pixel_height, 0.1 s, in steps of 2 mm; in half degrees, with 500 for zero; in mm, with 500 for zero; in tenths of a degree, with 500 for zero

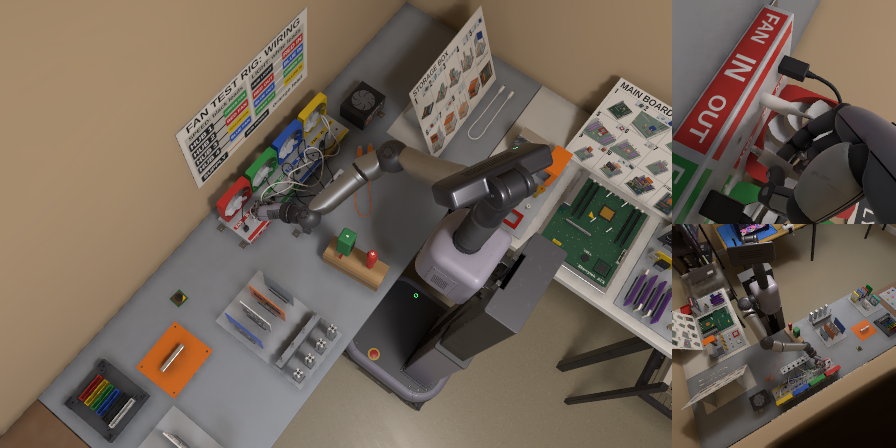R -158 1581 680, -37 56 74, -91 -4 -42, 0, tips 15 30 91, 15 47 93, 5 38 52, -9 36 47. Base. Camera 2443, 4 93 36, 100 -5 0

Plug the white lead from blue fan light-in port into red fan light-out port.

R260203429500500500499t502517490i504482487m500500500r500500500 B500500500
